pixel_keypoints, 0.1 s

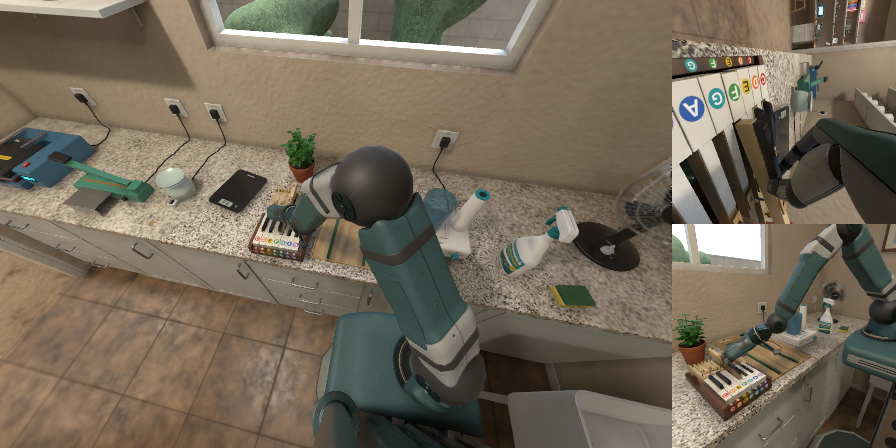R -186 -46 818, 7 -18 98, -99 -15 4, 0, tips 15 36 124, 16 57 126, 6 45 63. Base. Head 10 56. Camera 757, 0 -56 -83

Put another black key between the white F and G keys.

R438488504453481503445479503t500509497i502491497m500500500 B500500500
